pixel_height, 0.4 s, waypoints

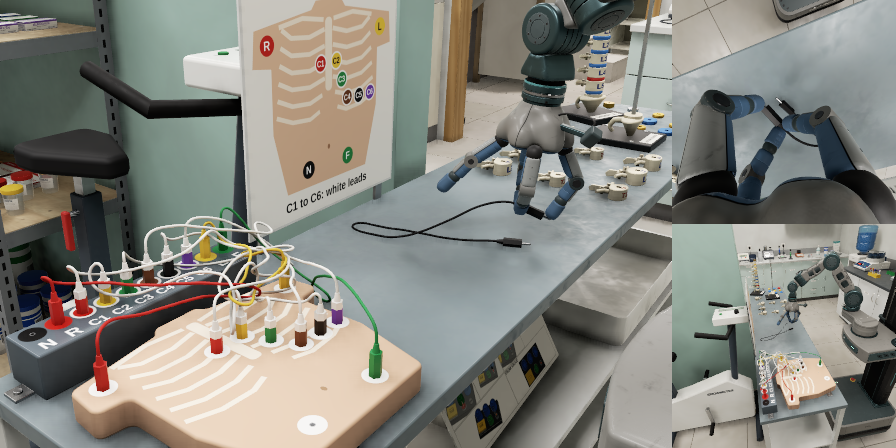R 283 390 1014, -8 100 1, -97 -9 21, 147, tips 0 -47 157, 10 0 154, 0 119 142, -10 0 154. Base. Camera 459, 0 39 92, 100 0 0

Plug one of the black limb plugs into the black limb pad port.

R517200072500500500499t500500500i490500495r510500495 B500500500
